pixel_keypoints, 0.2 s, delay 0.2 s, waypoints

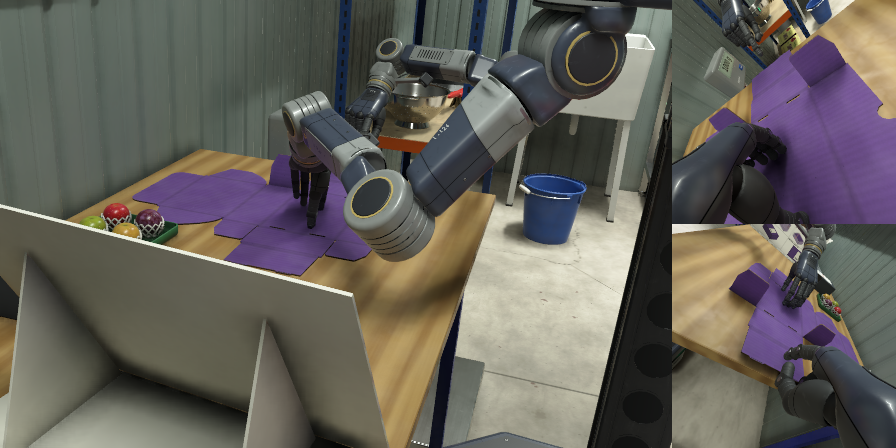R 69 -171 1619, -12 96 27, -47 18 -87, 0, tips 33 78 95, 30 116 119, 5 40 64, -10 37 59, -22 37 54. L -39 -22 1307, -11 91 39, -11 38 -92, 72, tips 15 -4 124, 21 -92 125, 4 -92 125, -12 -92 122, -27 -91 109. Base. Camera 1280, 6 -92 -38

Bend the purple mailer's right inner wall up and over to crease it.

R536328515531405513527405513t499501500i499494502m500500500r500500500l500500500 L483398503474506500481477504t500501500i500501500m500500501r500500500l499499499 B500500500
